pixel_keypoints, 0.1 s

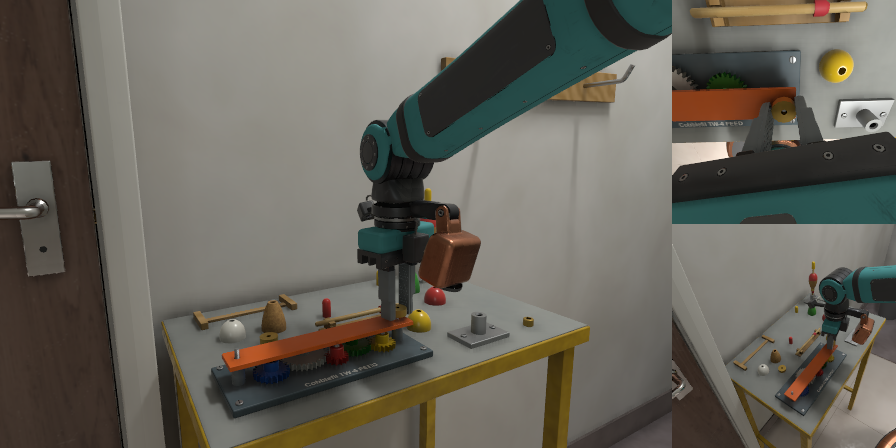R 88 121 628, 3 98 17, 77 -13 62, 26. Camera 289, -2 -98 -17

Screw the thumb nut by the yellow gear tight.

R559501498555625513564620486
